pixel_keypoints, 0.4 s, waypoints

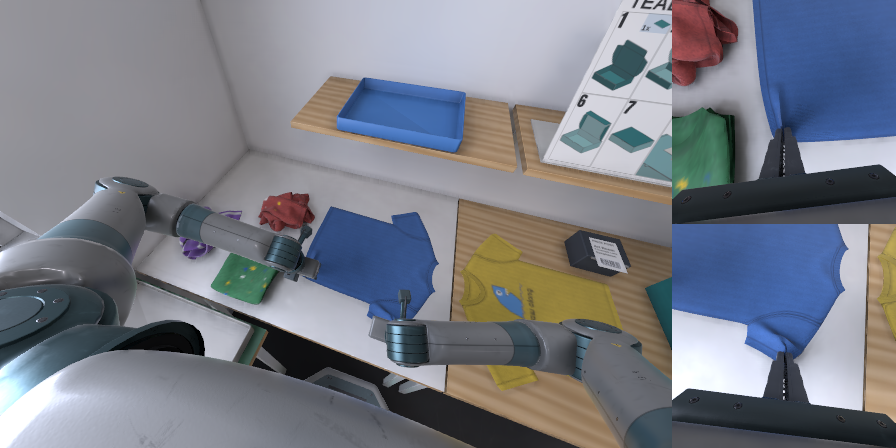R 159 299 695, 11 32 94, 95 25 -20, 3. L -97 161 806, 10 36 93, 95 26 -20, 3. Base. Head 18 52. Camera 1533, 0 -61 -79

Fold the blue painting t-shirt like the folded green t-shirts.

R563651478554647479560649481 L464546499472568492469566490 B500500500
